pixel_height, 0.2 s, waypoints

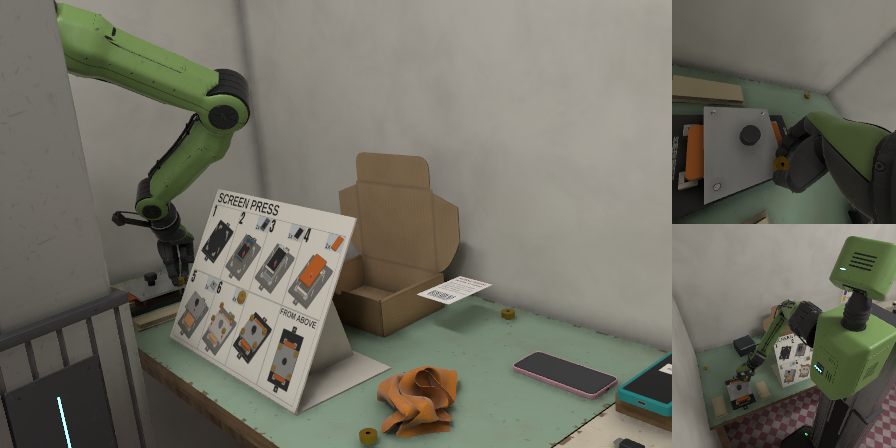R -402 477 1456, 1 100 -7, 9 7 99, 18, tips 14 30 124, 24 62 125, 7 63 125, -10 42 57. Base. Camera 528, -3 26 97, 99 10 0

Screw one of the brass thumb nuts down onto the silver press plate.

R176277051506562498485t502510497i499498499m500497499r500501499 B500500500
